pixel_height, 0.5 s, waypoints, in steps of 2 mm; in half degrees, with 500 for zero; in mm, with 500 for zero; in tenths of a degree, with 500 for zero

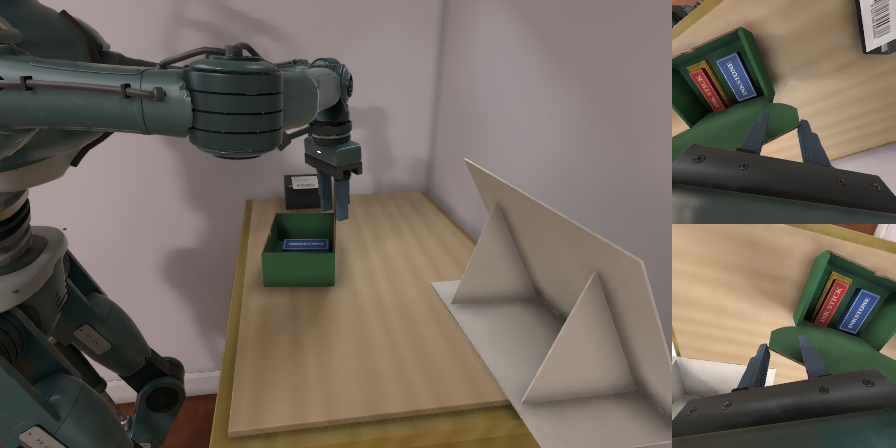R -3 267 707, 4 100 4, -53 -1 85, 41. L -9 265 985, 6 100 -4, 52 0 85, 41. Base. Camera 1237, 0 39 92, 100 0 0

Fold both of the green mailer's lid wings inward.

R333208485500500500473 L331165486500500500474 B500500500
